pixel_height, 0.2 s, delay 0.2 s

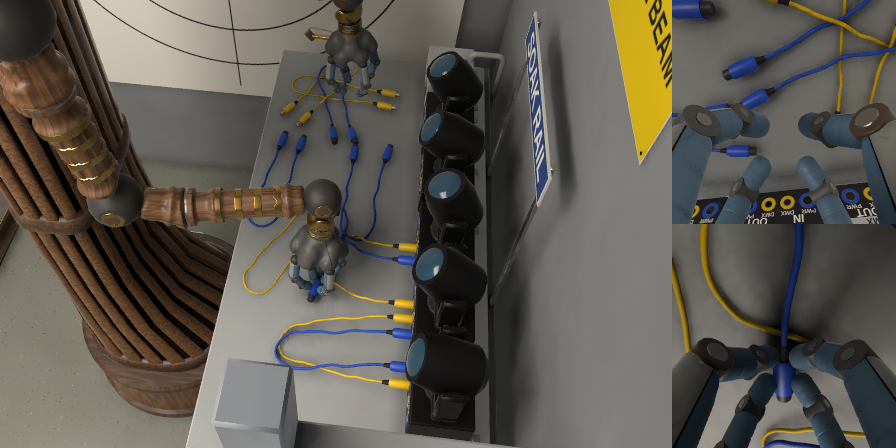R -23 1364 774, -4 99 -13, 43 -10 -90, 23, tips 0 -20 179, 20 0 179, 2 22 180, -22 -2 179. L 67 1234 1308, 9 100 -3, -48 7 88, 43, tips 0 32 179, 31 0 178, 0 -31 178, -31 0 179. Base. Camera 1391, 1 82 57, 100 -2 0

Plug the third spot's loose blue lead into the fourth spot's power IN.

R315281024504500499505t500495499i506500500m495502498r497504498 L353083158500500500499t500500500i500500500m500500500r499500500 B500500500
